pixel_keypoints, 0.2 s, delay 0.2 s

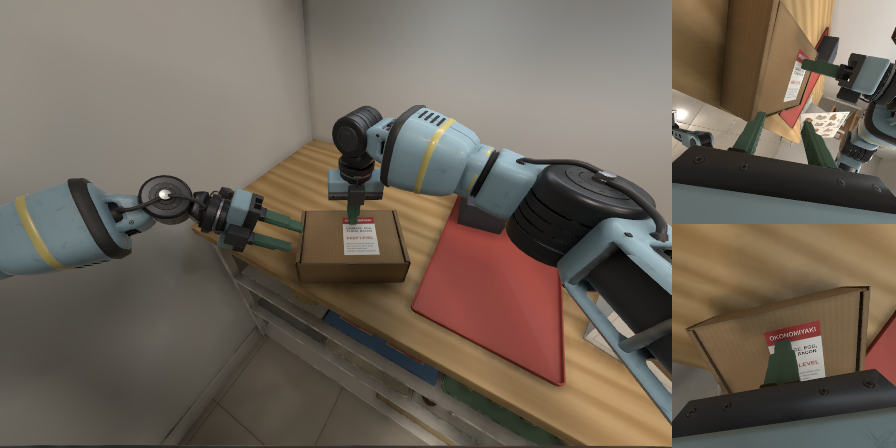R 39 -13 573, 0 70 71, 100 -1 1, 0. L -89 25 481, 86 29 41, 49 -65 -58, 51. Base. Head 0 45. Camera 493, 0 -71 -71

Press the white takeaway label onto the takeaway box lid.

R537446465526510470537510470 L371474452447482446432524467 B500500500
